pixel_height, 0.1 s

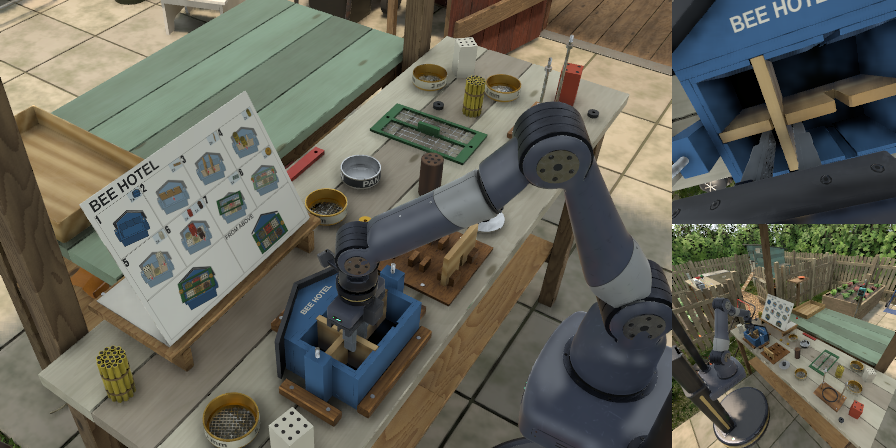R 35 1050 850, 1 100 1, 57 -1 82, 24. Base. Camera 1139, 0 67 74, 100 0 0

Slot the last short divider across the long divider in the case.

R357320129500504500500
